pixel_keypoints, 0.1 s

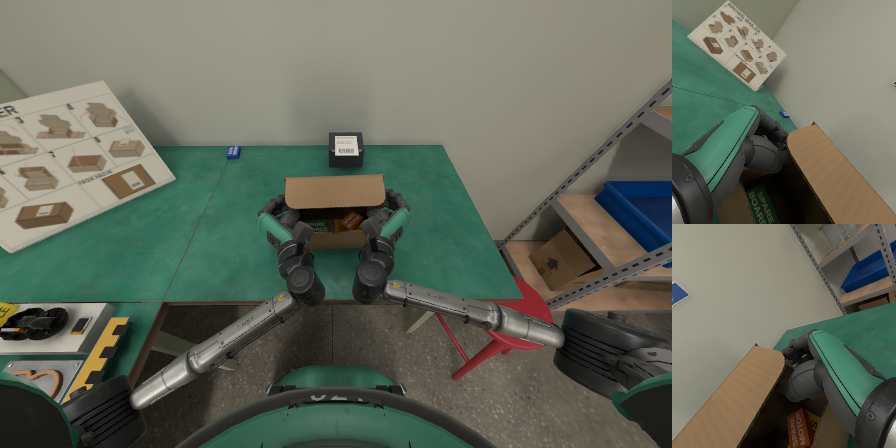R 98 -62 525, -28 -63 73, 95 -28 12, 20, tips 15 30 124, 22 66 125, 4 63 125, -13 65 121, -28 64 109. L -110 -55 520, 20 -65 73, 97 23 -6, 0, tips 16 -38 124, 20 -53 125, 4 -52 125, -12 -53 121, -28 -55 109. Base. Head 0 46. Camera 1309, 0 -62 -79

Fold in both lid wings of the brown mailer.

R566508503527464499554453506t500482500i499520498m500516499r500515501l500516500 L431517507459467507448462508t498492497i500508497m500500500r500500500l500500500 B500500500
